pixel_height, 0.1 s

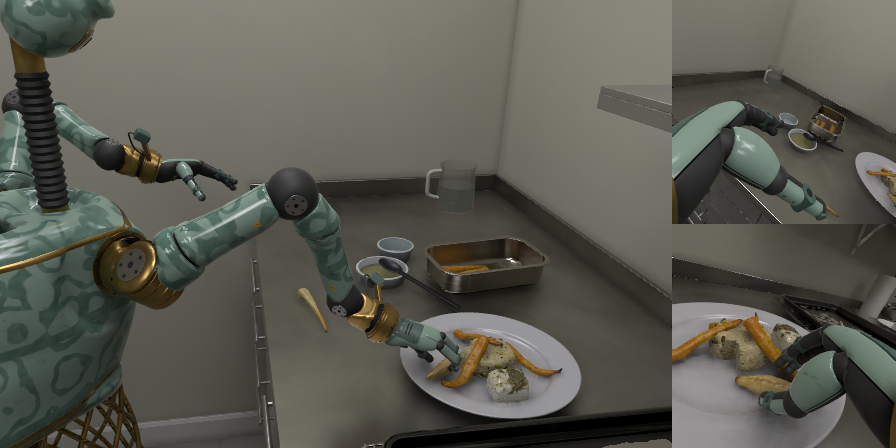R 183 575 811, 47 83 31, 79 -23 -58, 30, tips 13 18 104, 18 61 105, 3 61 105. L -220 360 1041, 81 45 -39, -42 -2 -91, 81, tips 13 10 103, 18 -89 104, 3 -89 105. Camera 609, 1 38 93, 100 -2 0

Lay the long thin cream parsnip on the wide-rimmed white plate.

R438358035500500500501t500500500i500500500m500500500 L216188250500500500500
